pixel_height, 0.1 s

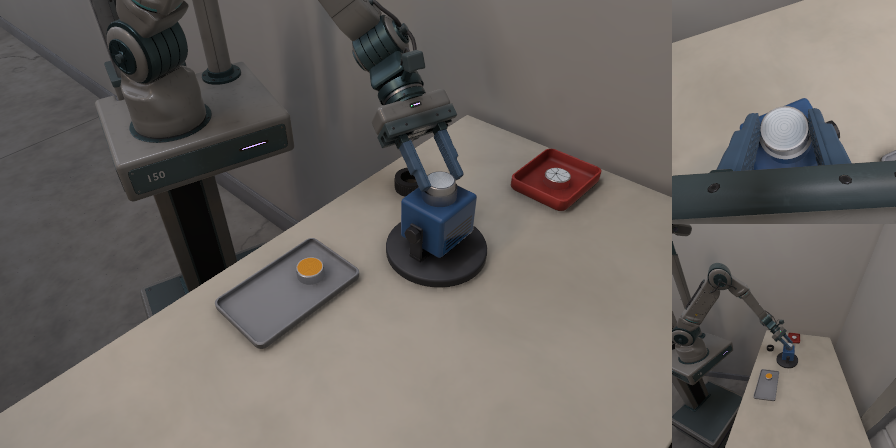R 115 488 653, 33 58 -75, -92 1 -40, 43. Camera 637, -5 66 75, 100 7 0

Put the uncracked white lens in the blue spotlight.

R439175149500500500515
